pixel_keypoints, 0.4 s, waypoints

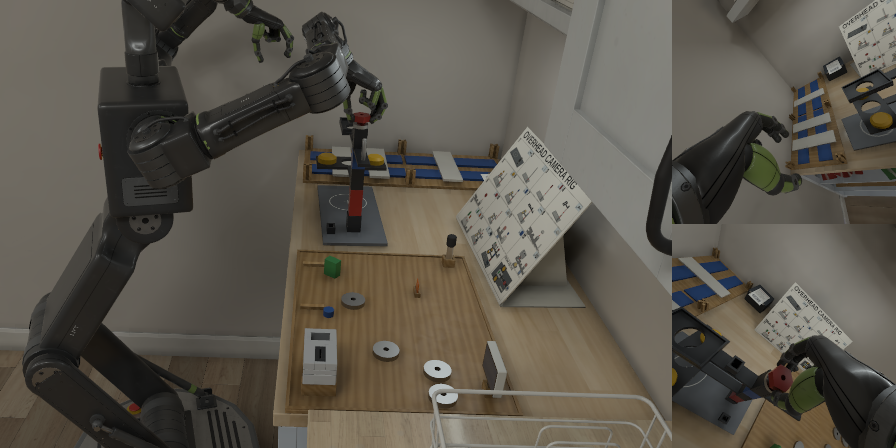R 61 -251 1528, -4 90 43, 99 -3 14, 34, tips 13 21 124, 23 70 125, 6 70 125, -10 43 56, -22 42 51. L -169 -459 1777, 10 85 52, -93 27 -26, 60, tips 15 -10 124, 24 -84 126, 6 -85 126, -10 -40 66, -21 -39 59. Base. Camera 1667, 5 -89 -46

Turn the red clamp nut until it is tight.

R528262501517338504533339498t509526493i499487497m500489496r500500500l500500500 L430180500424251501450242500t500500500i500500500m500499500r500500500l500500499
